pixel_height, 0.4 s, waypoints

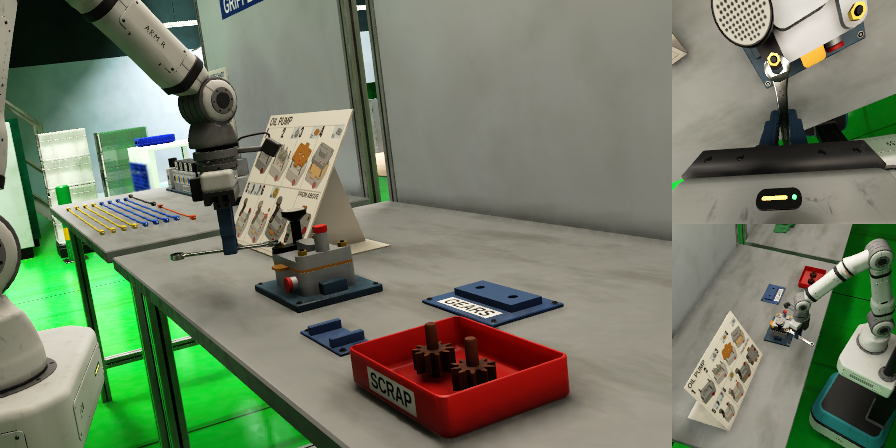R -196 214 1188, 0 100 1, 6 1 -100, 13. Camera 301, -2 17 99, 99 13 0

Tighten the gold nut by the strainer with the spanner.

R234244086499501500487
